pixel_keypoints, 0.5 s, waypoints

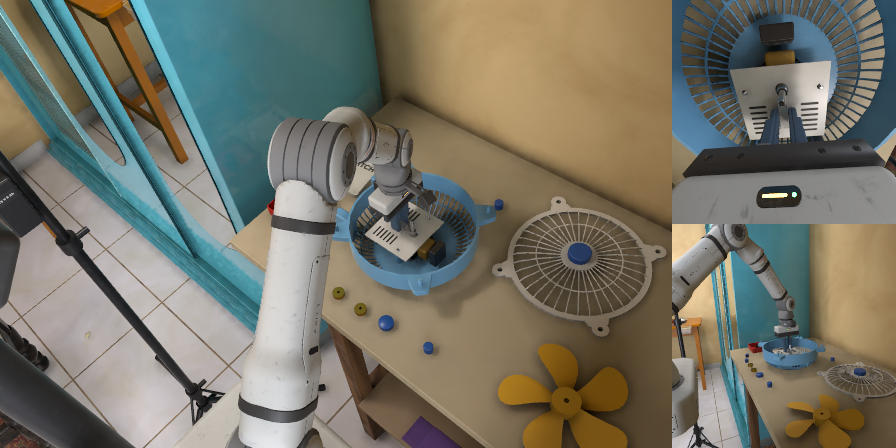R 132 -4 1308, 16 60 78, -67 65 -36, 13. Camera 1095, -16 -61 -78

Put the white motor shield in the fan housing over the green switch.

R557439500569484503554507498
